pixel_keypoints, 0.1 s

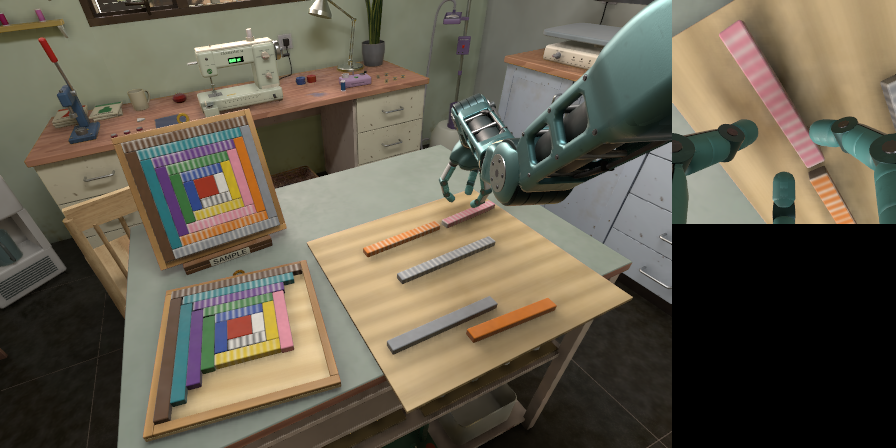R 321 -70 903, 7 80 60, -54 54 -65, 46, tips 0 -31 153, 27 16 152, -27 16 153. Base. Camera 583, -7 -80 -60

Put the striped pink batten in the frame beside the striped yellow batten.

R634395505630451501623469507t500500500i499500500m500500500 B500500500
